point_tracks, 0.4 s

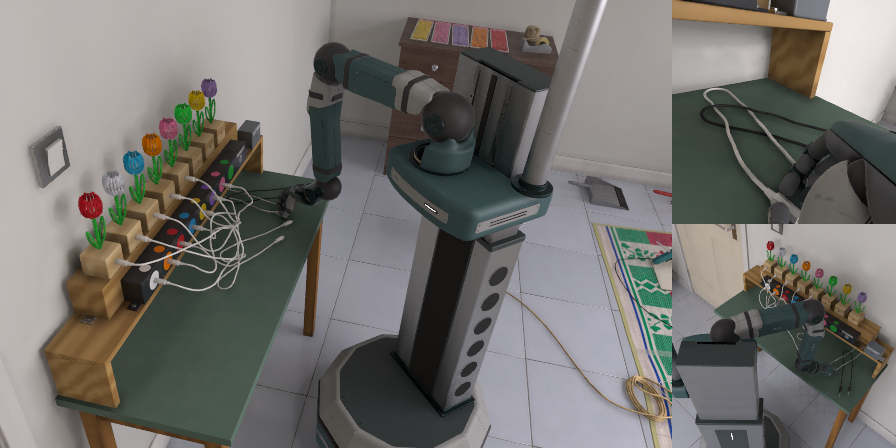R -179 -31 1783, -58 71 40, -22 -61 76, 3, tips 18 32 105, 19 58 107, 6 43 71. Base. Camera 1040, 7 -80 -59
0: (298.6, 184.3, 1.735)
1: (277.6, 215.1, 1.774)
2: (276.6, 210.7, 1.792)
3: (0.018, 0.032, 0.105)
4: (0.019, 0.058, 0.107)
5: (0.006, 0.043, 0.071)
base: (0.000, 0.000, 0.000)

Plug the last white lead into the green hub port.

0: (283.6, 183.1, 1.717)
1: (277.2, 219.0, 1.768)
2: (273.9, 215.5, 1.781)
3: (0.018, 0.035, 0.105)
4: (0.019, 0.055, 0.107)
5: (0.007, 0.042, 0.065)
